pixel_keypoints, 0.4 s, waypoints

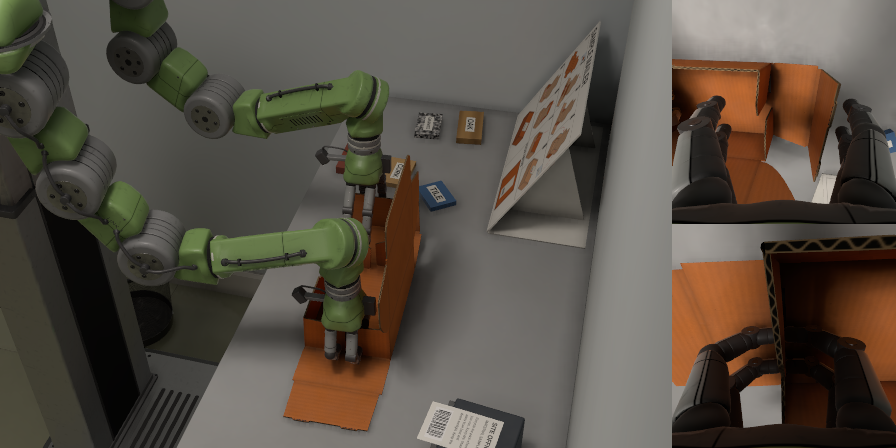R 24 222 1663, 8 76 64, 25 -64 73, 0, tips 19 -8 128, 18 6 131, -18 7 125, -18 -9 127. L 55 -17 1799, 3 81 58, 24 -57 79, 126, tips 19 74 147, 18 -74 147, -18 -74 147, -18 74 147. Base. Camera 1253, -4 -76 -65

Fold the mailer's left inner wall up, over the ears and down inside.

R507627508508704508511692508t499518487i500471474m500473483r500530481 L532411527537484514521519503t500500500i500500500m500500500r500499500
